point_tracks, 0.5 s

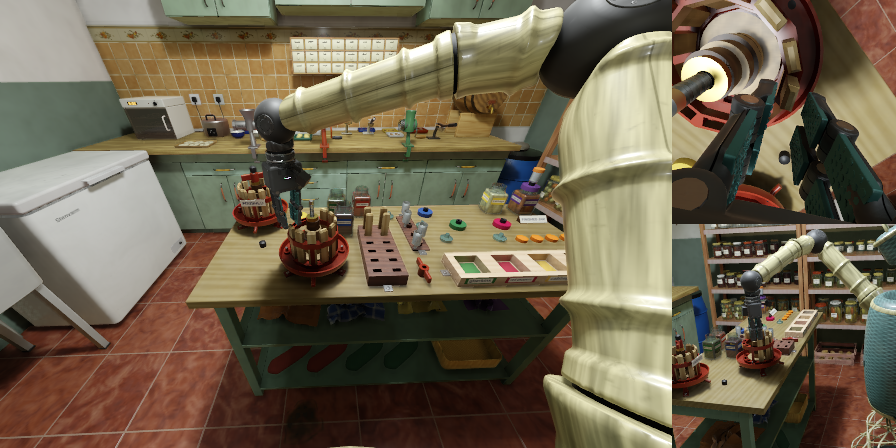R -124 -18 589, 0 84 54, -84 29 -46, 24. Base. Head -9 33. Camera 488, 0 -84 -54
0: (281.9, 172.3, 0.524)
1: (295.4, 213.9, 0.599)
2: (279.7, 218.5, 0.579)
base: (0.000, 0.000, 0.000)
head: (-0.156, 0.576)

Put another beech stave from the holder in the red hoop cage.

0: (291.1, 142.2, 0.538)
1: (302.2, 185.8, 0.617)
2: (289.7, 190.9, 0.589)
